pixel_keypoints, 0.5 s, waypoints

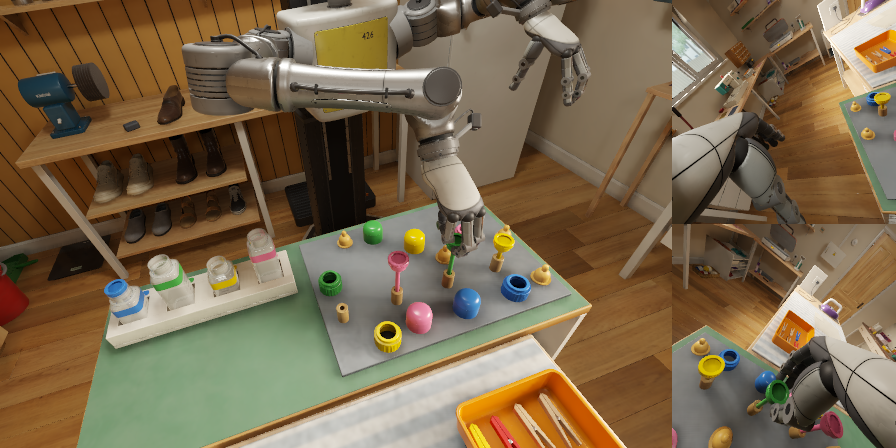R 210 26 601, 9 74 66, 25 63 -74, 30, tips 15 26 134, 26 74 135, 7 72 135, -11 43 71. L 442 -286 736, 9 74 66, -66 -45 60, 104, tips 9 10 133, 25 -112 135, 7 -113 135, -11 -113 131. Base. Camera 1413, -9 -74 -66

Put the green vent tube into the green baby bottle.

R632403445615487443625503463t501514497i499492498m500493498r500500494 L720209500 B500501500
